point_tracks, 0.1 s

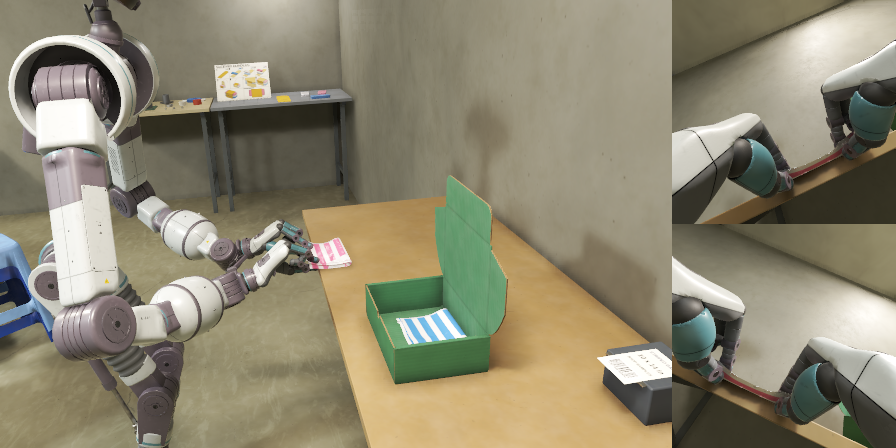R -65 107 1560, 89 18 42, 32 -90 -29, 0, tips 21 45 154, 25 63 155, 9 54 83. L -88 67 1669, 95 32 7, -33 90 28, 0, tips 21 -45 155, 25 -64 155, 9 -56 78. Base. Camera 666, -5 -93 -36
0: (271.7, 254.2, 1.509)
1: (310.7, 264.2, 1.563)
2: (313.0, 257.9, 1.557)
3: (0.021, 0.045, 0.154)
4: (0.025, 0.063, 0.155)
5: (0.009, 0.054, 0.083)
10: (267.3, 232.8, 1.660)
11: (304.5, 248.5, 1.671)
12: (306.6, 242.5, 1.666)
13: (0.021, -0.045, 0.155)
14: (0.025, -0.064, 0.155)
15: (0.009, -0.056, 0.078)
base: (0.000, 0.000, 0.000)

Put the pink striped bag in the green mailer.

0: (274.1, 245.5, 1.501)
1: (312.0, 258.5, 1.557)
2: (314.7, 252.2, 1.551)
3: (0.022, 0.058, 0.150)
4: (0.027, 0.052, 0.151)
5: (0.009, 0.054, 0.081)
10: (269.4, 224.8, 1.653)
11: (305.6, 243.0, 1.666)
12: (308.1, 237.1, 1.661)
13: (0.023, -0.059, 0.151)
14: (0.027, -0.053, 0.151)
15: (0.009, -0.056, 0.079)
